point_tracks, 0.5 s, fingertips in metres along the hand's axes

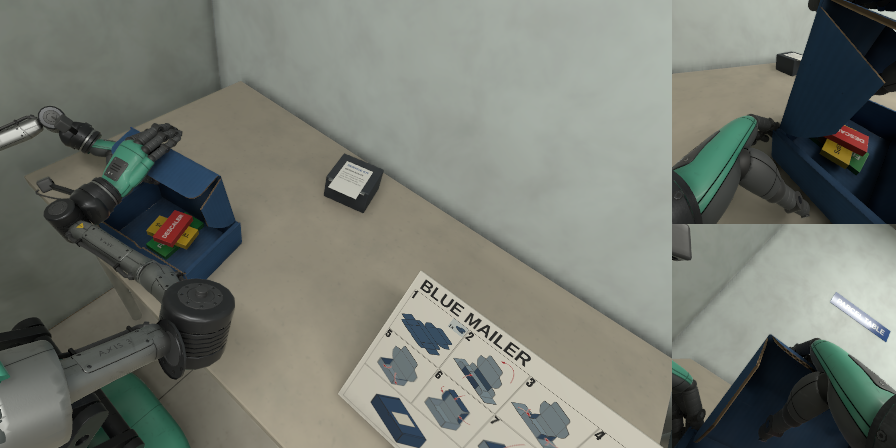R -364 -143 830, 35 -21 91, 36 -87 -34, 96, tips 15 -12 123, 21 107 124, 4 106 125, -13 107 122, -28 104 102. L -459 -82 938, 29 92 25, -83 37 -41, 96, tips 15 13 123, 22 -106 124, 4 -106 125, -13 -106 122, -28 -103 103. Base. Camera 775, 13 -63 -76
0: (110.3, 158.0, 0.721)
1: (154.4, 179.6, 0.850)
2: (166.2, 128.0, 0.810)
3 thumb: (0.015, -0.012, 0.123)
4 index: (0.021, 0.107, 0.124)
5 middle: (0.004, 0.106, 0.125)
6 ring: (-0.013, 0.107, 0.122)
7 little: (-0.028, 0.104, 0.102)
10: (118.8, 138.4, 0.908)
11: (114.3, 196.6, 0.915)
12: (165.2, 180.1, 0.962)
13 thumb: (0.015, 0.013, 0.123)
14 index: (0.022, -0.106, 0.124)
15 middle: (0.004, -0.106, 0.125)
16 ring: (-0.013, -0.106, 0.122)
17 little: (-0.028, -0.103, 0.103)
base: (0.000, 0.000, 0.000)

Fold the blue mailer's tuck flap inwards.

0: (94.2, 121.2, 0.657)
1: (134.7, 161.7, 0.777)
2: (155.4, 115.8, 0.770)
3 thumb: (0.015, 0.006, 0.124)
4 index: (0.021, 0.105, 0.124)
5 middle: (0.004, 0.090, 0.125)
6 ring: (-0.013, 0.091, 0.122)
7 little: (-0.028, 0.098, 0.105)
10: (118.9, 138.4, 0.909)
11: (114.4, 196.6, 0.915)
12: (165.3, 180.1, 0.963)
14 index: (0.021, -0.106, 0.124)
15 middle: (0.004, -0.107, 0.125)
16 ring: (-0.013, -0.107, 0.122)
17 little: (-0.028, -0.105, 0.103)
